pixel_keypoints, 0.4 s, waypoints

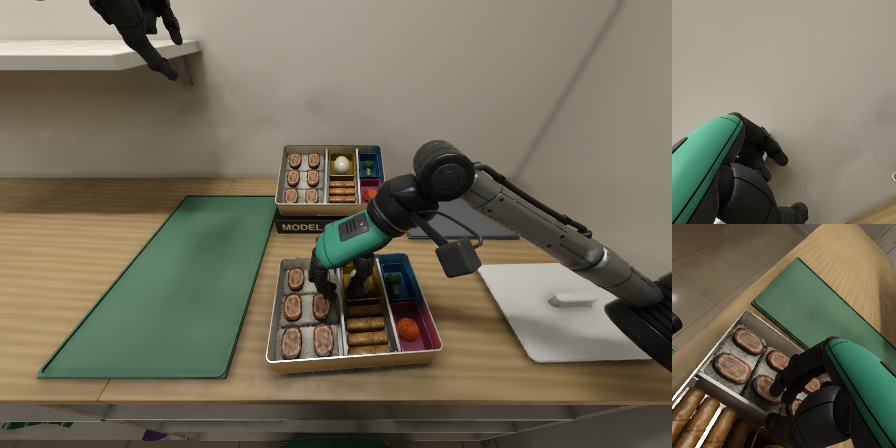R 9 102 356, 0 75 66, -100 5 -5, 14, tips 15 32 125, 24 61 126, 7 61 126, -10 40 66, -21 40 59. L -220 -231 303, -1 20 98, 1 98 -20, 26, tips 15 -19 125, 15 -75 125, 7 -43 74, -10 -41 66, -21 -39 60. Base. Head 0 34. Camera 399, 0 -74 -67

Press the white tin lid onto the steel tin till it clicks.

R506512502516594500492596498t500500500i500500500m500501500r500500500l500500500 L233093501332266499338220502t500500500i500500500m500500500r500500499l500500500 B490509500 E504496
